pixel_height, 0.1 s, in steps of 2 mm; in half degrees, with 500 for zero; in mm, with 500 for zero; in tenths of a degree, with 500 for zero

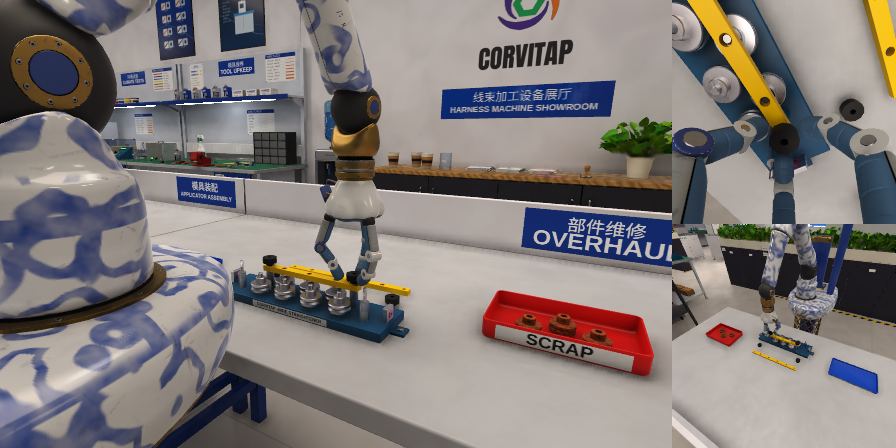R 30 216 604, 0 100 0, 100 0 0, 31, tips 0 -24 147, 20 11 147, -21 12 147. Base. Camera 1111, 0 22 98, 100 0 0

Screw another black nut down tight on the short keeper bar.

R353271448500441500499t500500500i500500500m500500499 B500500500
